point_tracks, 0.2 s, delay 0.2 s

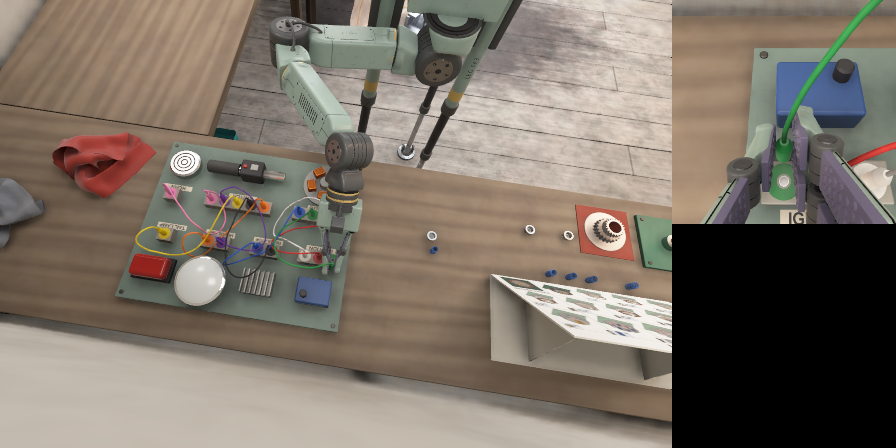R -8 85 718, -13 90 42, -99 -16 2, 11. Base. Camera 772, 4 -35 -94
0: (338.8, 211.7, 0.668)
1: (338.2, 263.3, 0.718)
2: (324.0, 261.0, 0.719)
base: (0.000, 0.000, 0.000)

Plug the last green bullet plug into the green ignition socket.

0: (340.5, 201.1, 0.665)
1: (338.2, 253.8, 0.714)
2: (326.6, 251.9, 0.714)
